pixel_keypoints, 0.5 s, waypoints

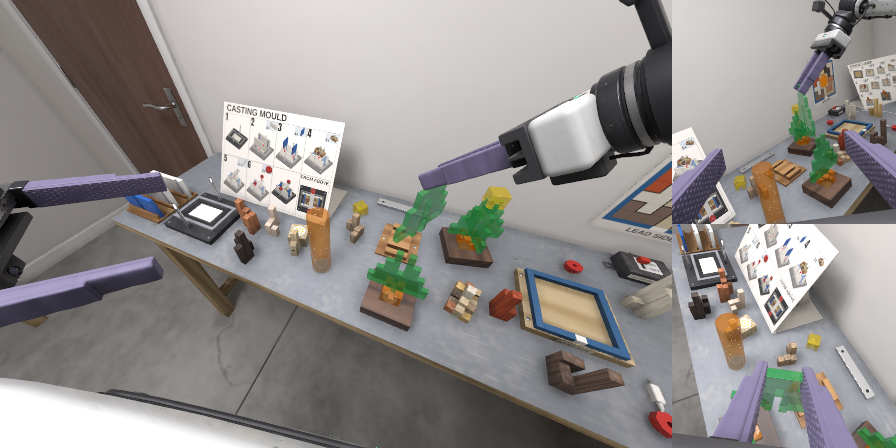R 152 -72 329, -41 9 91, 81 -43 41, 35. L -205 -5 245, 90 -21 39, 42 69 -59, 128. Base. Camera 515, 0 -69 -72

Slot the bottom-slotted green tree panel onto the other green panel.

R743371412610452388613440362 L151534499 B500500500
